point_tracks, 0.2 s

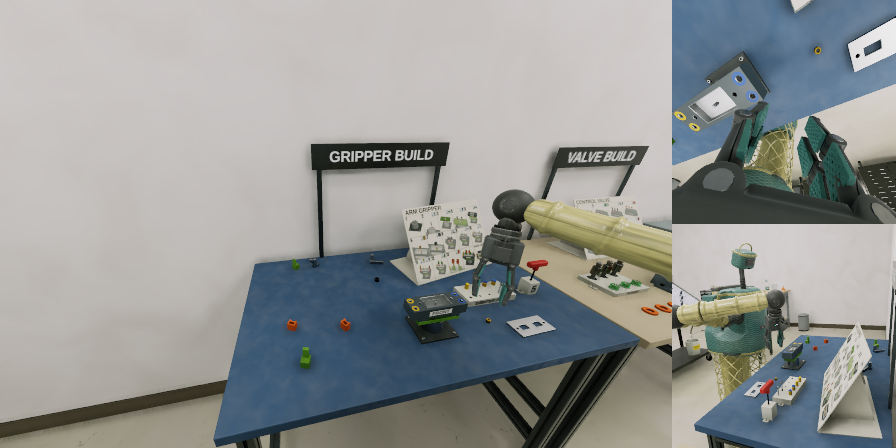R 410 182 598, -16 98 14, 83 21 -51, 50. Base. Camera 559, 0 -92 -39
0: (500.4, 247.8, 0.582)
1: (473.4, 286.3, 0.616)
2: (504.4, 296.0, 0.580)
base: (0.000, 0.000, 0.000)

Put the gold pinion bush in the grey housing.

0: (508.4, 260.8, 0.601)
1: (487.1, 301.8, 0.614)
2: (517.6, 308.1, 0.592)
